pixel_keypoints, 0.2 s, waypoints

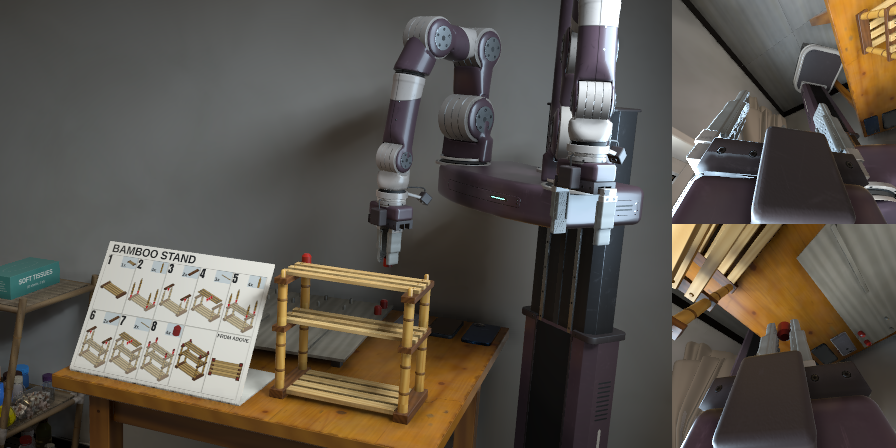R 115 75 1842, -5 98 21, -61 -20 76, 20. L 419 14 1424, -5 98 18, -45 -18 87, 94. Base. Camera 695, 5 -98 -19

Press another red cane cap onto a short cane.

R565467474565550478557546469 L747407500718501500764520500 B500500500
